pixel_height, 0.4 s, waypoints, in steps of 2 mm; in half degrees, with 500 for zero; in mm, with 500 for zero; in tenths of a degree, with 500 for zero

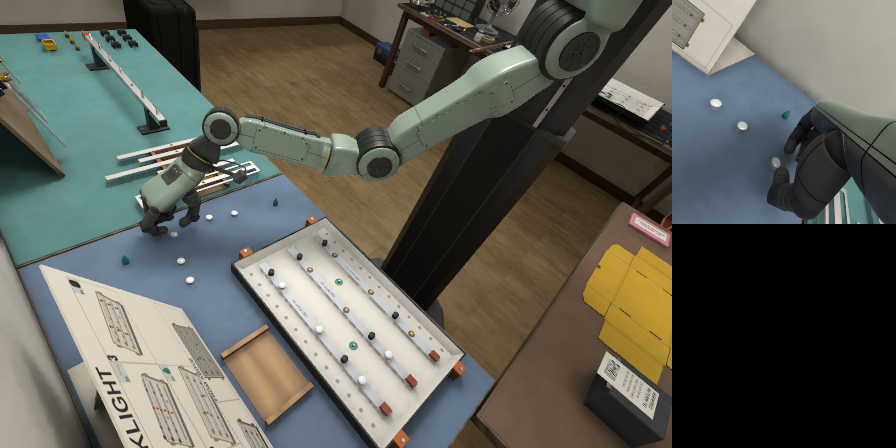R -222 650 538, -2 100 -2, -74 -3 -67, 12, tips 23 34 129, 23 78 130, 8 52 89, -13 49 80. Base. Camera 1469, 17 70 69, 97 -23 0

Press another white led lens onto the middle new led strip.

R172236398500500500493t500505500i501495500m501500500r500500500 B500500500
